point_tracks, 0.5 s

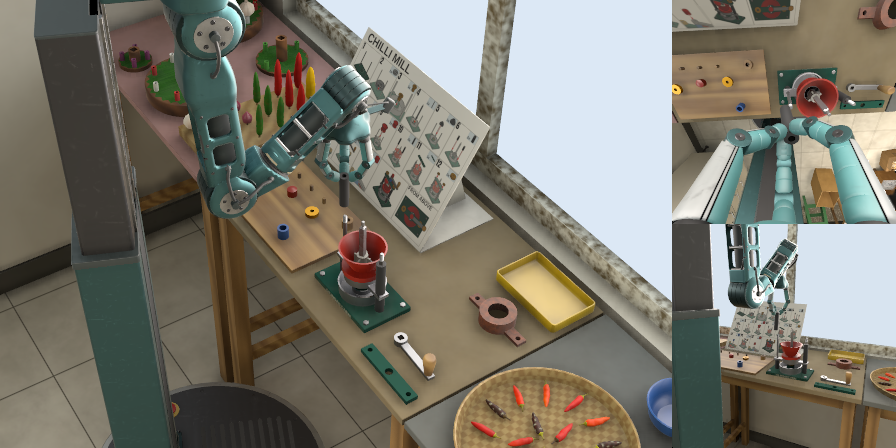R 16 -98 2063, -1 75 66, 0 66 -75, 9, tips 0 -5 150, 14 8 151, -15 9 152. Base. Camera 1590, 0 -73 -68
0: (344.3, 118.0, 1.984)
1: (343.3, 165.8, 2.074)
2: (343.4, 175.5, 2.052)
3: (0.000, -0.005, 0.150)
4: (0.014, 0.008, 0.151)
5: (-0.015, 0.009, 0.152)
base: (0.000, 0.000, 0.000)

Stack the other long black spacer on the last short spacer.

0: (345.6, 125.1, 1.988)
1: (344.4, 174.6, 2.073)
2: (344.5, 181.2, 2.058)
3: (0.000, -0.001, 0.148)
4: (0.004, 0.002, 0.146)
5: (-0.004, 0.001, 0.145)
